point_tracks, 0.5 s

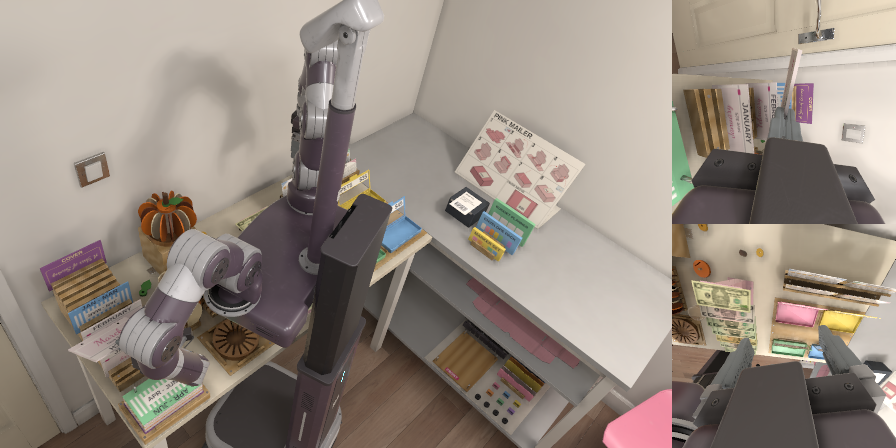R -103 -244 1710, -14 69 71, 43 -60 67, 94. L -521 292 1323, -88 -16 46, -2 -93 -36, 3. Base. Camera 1434, 13 -69 -71
0: (306.3, 114.2, 1.625)
1: (293.9, 155.2, 1.672)
2: (310.9, 137.0, 1.748)
10: (158.2, 355.6, 1.268)
11: (121.9, 338.3, 1.319)
12: (123.4, 346.2, 1.327)
base: (0.000, 0.000, 0.000)

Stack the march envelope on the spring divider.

0: (306.3, 114.2, 1.625)
1: (293.9, 155.2, 1.672)
2: (311.0, 137.0, 1.748)
10: (185.1, 398.1, 1.278)
11: (156.1, 368.7, 1.339)
12: (157.7, 374.1, 1.351)
